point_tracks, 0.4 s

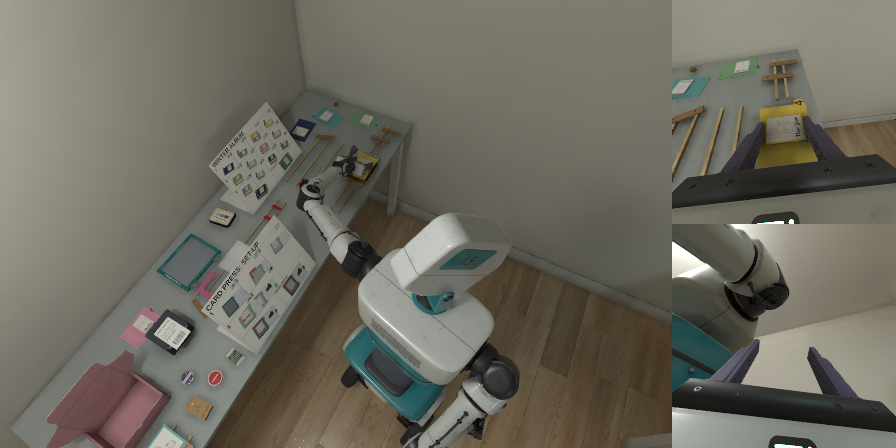R 466 426 1162, 11 -83 -54, 99 14 -2, 90. L 124 -287 1858, 42 -24 88, 87 39 -31, 71. Base. Camera 1487, -6 -53 -85
0: (482.7, 394.4, 1.227)
1: (476.7, 366.8, 1.163)
2: (514.4, 372.5, 1.161)
10: (351.8, 164.1, 1.753)
11: (370.4, 164.6, 1.844)
12: (353.1, 157.9, 1.872)
base: (0.000, 0.000, 0.000)

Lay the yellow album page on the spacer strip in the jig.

10: (351.9, 164.8, 1.757)
11: (369.5, 164.9, 1.850)
12: (354.1, 159.0, 1.875)
